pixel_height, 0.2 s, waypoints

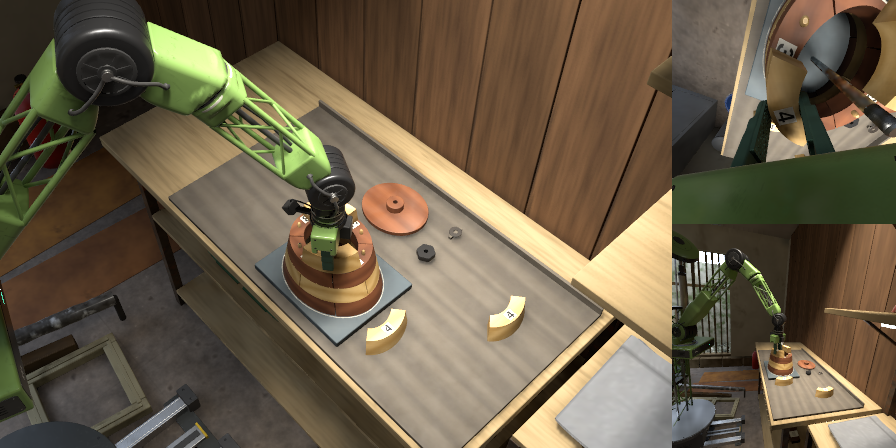R -37 1204 911, 0 100 0, 17 0 99, 34. Base. Camera 1372, -2 77 64, 100 2 0

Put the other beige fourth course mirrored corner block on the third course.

R329260163500500500486 B500500500
